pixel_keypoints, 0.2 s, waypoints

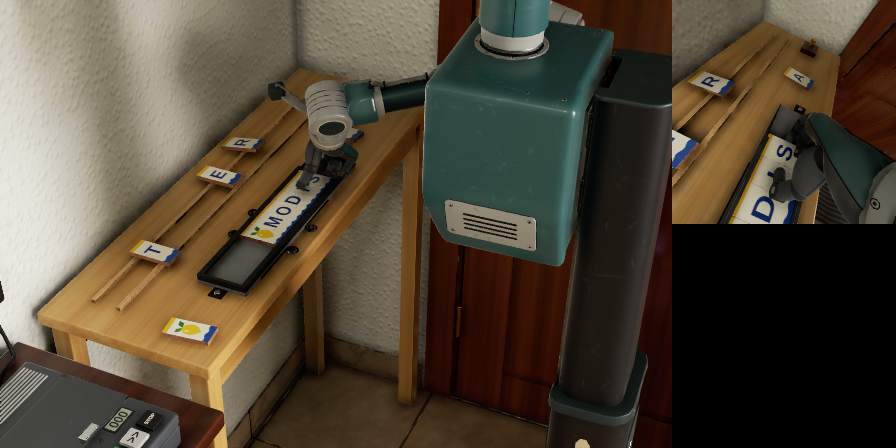R -44 -72 1966, -33 80 51, 42 -35 83, 25, tips 16 18 108, 16 74 108, 6 44 67, -10 42 59, -22 41 53. Base. Camera 1082, -2 -82 -58

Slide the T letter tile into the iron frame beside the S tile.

R494342494465435493478421495t500500500i500503500m500500504r500498503l500499501 B500499500
